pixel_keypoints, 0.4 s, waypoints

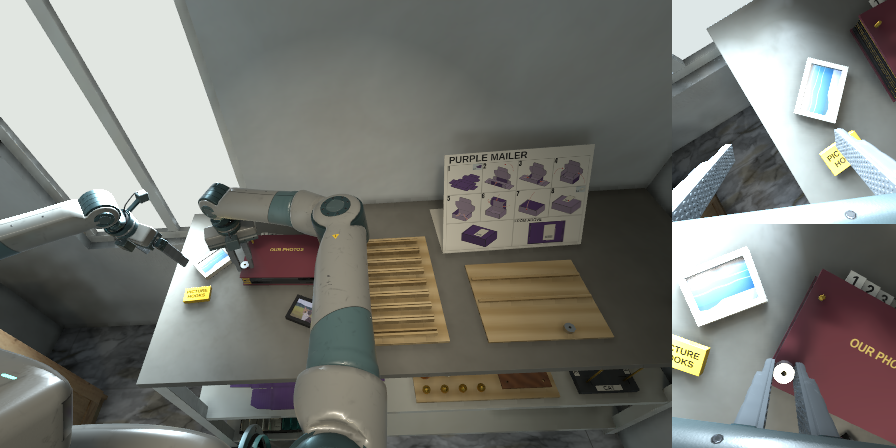R -267 119 1054, 6 67 74, 96 -26 15, 24. L -495 90 1037, 16 48 86, 92 24 -30, 128. Base. Camera 907, -6 -67 -74

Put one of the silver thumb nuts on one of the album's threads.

R397520500405558506412561493 L303517500350556499309534501 B500500500
